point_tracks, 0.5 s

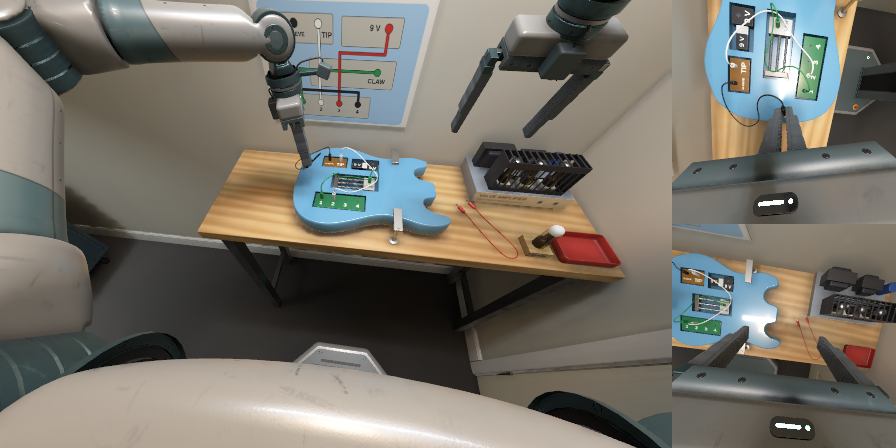R 308 -191 444, 2 40 92, 99 10 -7, 128. L -78 -171 600, 14 63 77, 13 76 -64, 9. Base. Camera 534, 0 -58 -82
0: (541.9, 60.8, 0.334)
1: (453.3, 122.8, 0.449)
2: (532.0, 128.1, 0.439)
10: (292.7, 113.1, 0.508)
11: (305.6, 161.5, 0.591)
12: (305.1, 155.3, 0.609)
base: (0.000, 0.000, 0.000)

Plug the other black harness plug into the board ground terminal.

0: (541.5, 60.8, 0.334)
1: (453.0, 122.7, 0.450)
2: (531.7, 128.1, 0.439)
10: (311.9, 143.3, 0.491)
11: (347.9, 176.2, 0.558)
12: (347.1, 170.8, 0.570)
